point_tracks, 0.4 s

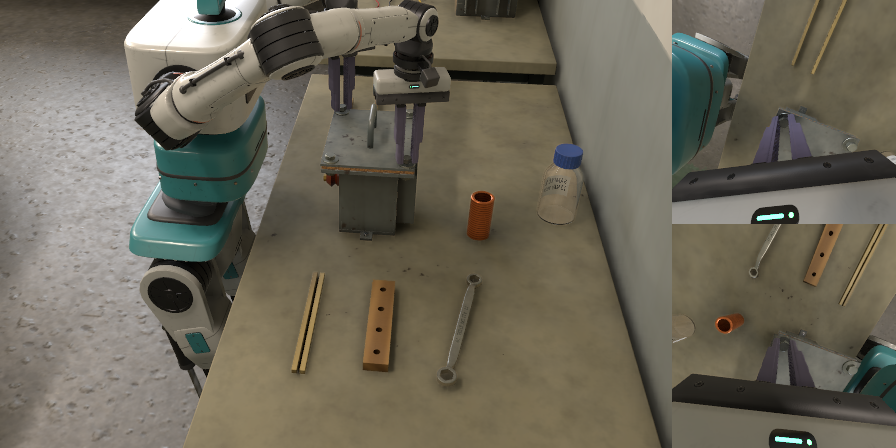R 133 -129 1357, 0 81 59, -99 6 -8, 16. L 12 -255 1530, 0 81 59, 92 -24 32, 16. Base. Camera 1784, 0 -81 -59
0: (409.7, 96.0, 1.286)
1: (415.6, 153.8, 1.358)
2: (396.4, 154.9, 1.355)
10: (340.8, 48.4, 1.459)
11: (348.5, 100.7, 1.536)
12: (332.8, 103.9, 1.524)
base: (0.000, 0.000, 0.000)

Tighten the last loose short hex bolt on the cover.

0: (408.3, 95.6, 1.288)
1: (409.3, 155.5, 1.353)
2: (400.3, 152.2, 1.363)
10: (340.8, 48.2, 1.460)
11: (345.5, 102.2, 1.531)
12: (336.1, 101.9, 1.532)
